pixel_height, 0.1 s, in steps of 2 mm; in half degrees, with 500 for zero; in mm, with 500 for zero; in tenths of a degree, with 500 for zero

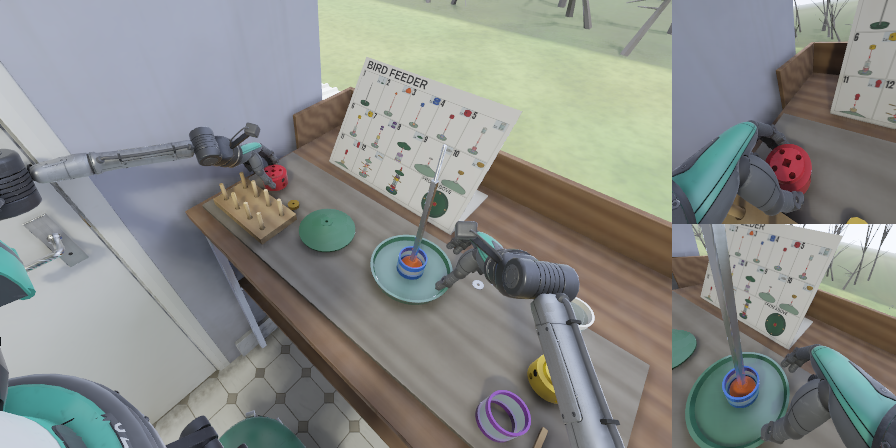R 211 514 353, -39 89 22, 48 0 87, 83, tips 15 -2 124, 24 96 125, 7 96 125, -10 40 66, -21 39 60. L -178 548 675, 47 88 2, 3 0 -100, 60, tips 15 -8 125, 25 -83 125, 6 -84 125, -10 -40 60, -21 -40 54. Base. Camera 1538, -1 74 67, 100 1 0

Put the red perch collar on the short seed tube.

R464269514500505500502t500500500i500500500m500502500r500500500l500500500 L274168505500500500485t502469495i498516498m500515497r500499497l500500498 B500500500
